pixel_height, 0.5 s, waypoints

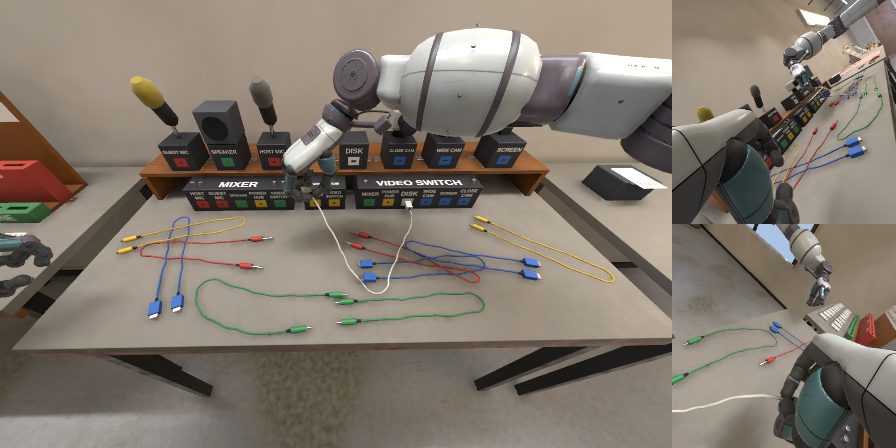R -60 328 414, -2 100 2, -93 -1 -36, 0, tips 24 46 133, 28 66 135, 9 55 87. L -569 370 242, 39 86 32, -67 50 -54, 14, tips 24 -34 133, 26 -82 136, 8 -54 93. Base. Head 0 45. Camera 481, 0 71 71, 100 0 0

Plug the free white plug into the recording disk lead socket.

R362187187500512501501t500503499i501497498m500500500 L041270111500500500500t500500500i500500500m500501500 B500500500
